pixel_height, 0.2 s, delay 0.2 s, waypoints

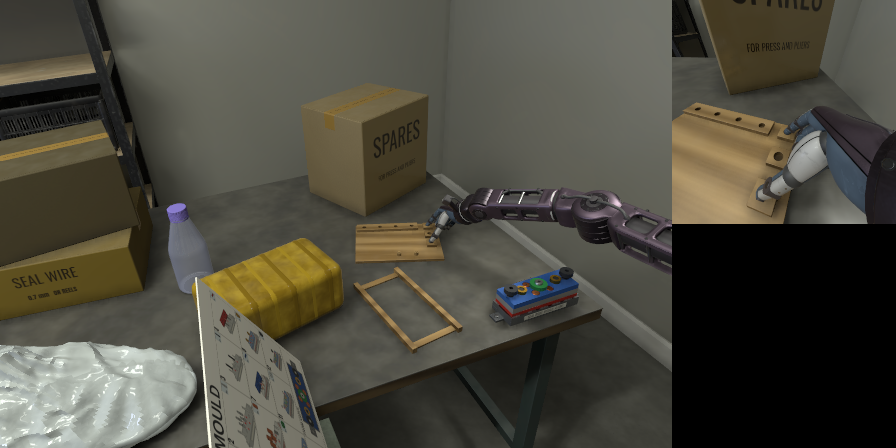R 212 719 1118, -61 80 3, 7 2 100, 53, tips 12 -7 104, 12 81 106, 5 37 62, -8 34 55, -18 33 50. Base. Camera 741, -4 52 85, 100 7 0

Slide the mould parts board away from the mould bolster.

R428231019501500500498t500503501i500502500m500500499r500500499l500500499 B502501500
